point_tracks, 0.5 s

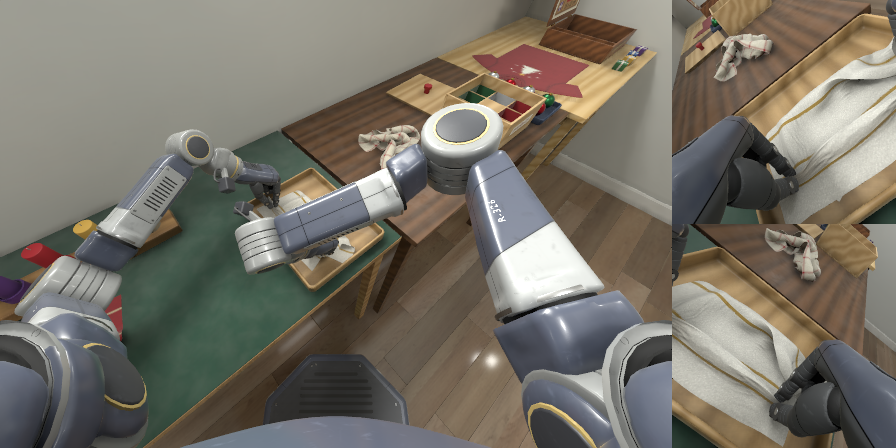R -56 60 595, -8 51 86, 68 -60 42, 0, tips 15 38 125, 17 51 126, 6 45 63, -10 43 56, -22 42 51. L -171 -56 677, 6 64 77, -84 45 -31, 0, tips 15 -39 125, 18 -52 126, 6 -45 63, -10 -43 56, -22 -42 51. Base. Head 0 55. Camera 556, 0 -57 -82
0: (311.4, 222.5, 0.493)
1: (308.5, 251.2, 0.591)
2: (314.6, 245.7, 0.600)
3: (0.015, 0.038, 0.125)
4: (0.017, 0.051, 0.126)
5: (0.006, 0.045, 0.063)
6: (-0.010, 0.043, 0.056)
7: (-0.022, 0.042, 0.051)
10: (258.8, 165.8, 0.585)
11: (268.4, 203.6, 0.674)
12: (275.2, 200.5, 0.680)
13: (0.015, -0.039, 0.125)
14: (0.018, -0.052, 0.126)
15: (0.006, -0.045, 0.063)
16: (-0.010, -0.043, 0.056)
17: (-0.022, -0.042, 0.051)
base: (0.000, 0.000, 0.000)
head: (0.000, 0.959)

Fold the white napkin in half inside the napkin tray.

0: (311.1, 219.5, 0.481)
1: (308.2, 249.0, 0.580)
2: (314.4, 243.4, 0.589)
3: (0.017, 0.060, 0.116)
4: (0.021, 0.029, 0.116)
7: (-0.021, 0.042, 0.051)
10: (257.2, 161.9, 0.574)
11: (267.2, 200.9, 0.663)
12: (274.1, 197.7, 0.669)
13: (0.017, -0.063, 0.115)
14: (0.020, -0.029, 0.115)
15: (0.006, -0.044, 0.064)
17: (-0.021, -0.041, 0.051)
